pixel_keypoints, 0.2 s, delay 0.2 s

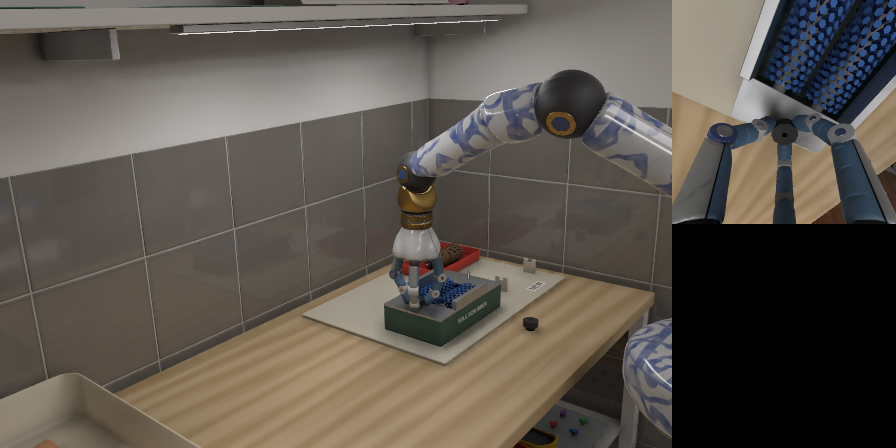R 154 145 1262, 4 95 30, 73 18 -66, 23, tips 0 -19 146, 18 10 147, -17 11 146. Base. Camera 586, -4 -96 -28

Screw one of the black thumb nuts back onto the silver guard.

R579522500568606501589615499t500499500i501500500m499500500 B500500500
